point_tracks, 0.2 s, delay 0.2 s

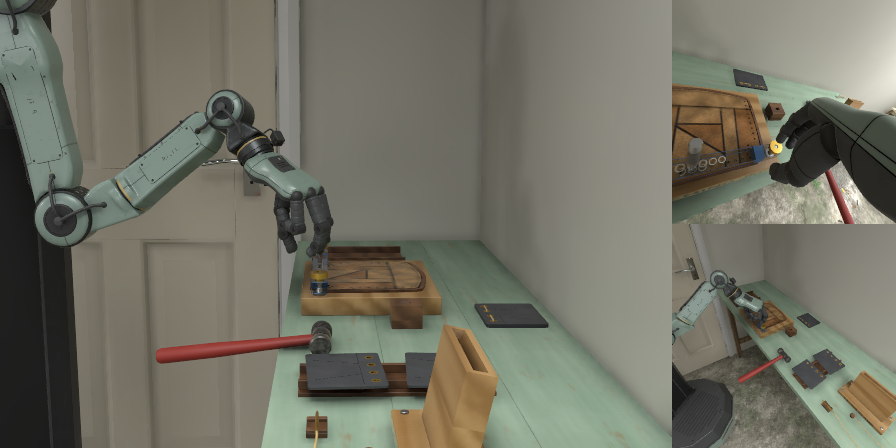R -56 35 1452, 10 98 20, 76 6 -65, 36, tips 20 28 149, 31 82 150, 8 84 150, -14 48 80. Base. Camera 1210, 0 -99 -16
0: (295.0, 174.1, 1.428)
1: (290.6, 242.0, 1.470)
2: (314.3, 244.4, 1.434)
3: (0.020, 0.028, 0.149)
4: (0.031, 0.082, 0.150)
5: (0.008, 0.084, 0.150)
6: (-0.014, 0.048, 0.080)
base: (0.000, 0.000, 0.000)

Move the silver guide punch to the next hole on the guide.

0: (310.1, 145.0, 1.508)
1: (298.6, 210.8, 1.539)
2: (324.8, 211.9, 1.524)
3: (0.020, 0.030, 0.148)
4: (0.031, 0.080, 0.150)
5: (0.008, 0.081, 0.150)
6: (-0.013, 0.048, 0.080)
